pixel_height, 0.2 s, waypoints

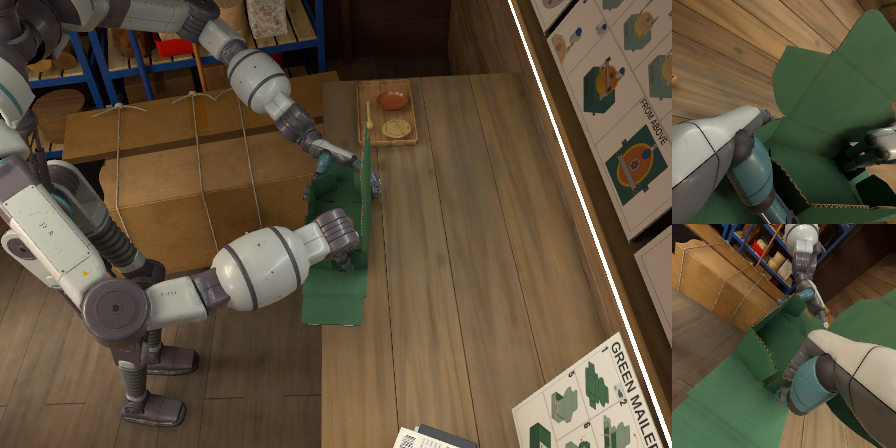R -37 1243 1047, 20 98 -1, -1 1 100, 0, tips 21 47 152, 25 63 154, 9 56 75. L -53 1243 1268, 3 49 -87, -100 1 -3, 119, tips 21 31 141, 30 -147 142, 6 -148 143. Base. Camera 1278, -4 73 68, 100 5 0

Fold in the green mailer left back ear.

R349267011500500502500t505533486i507469484m500499504 L342197033501511501500t501501500i500499500m500501499 B500500500
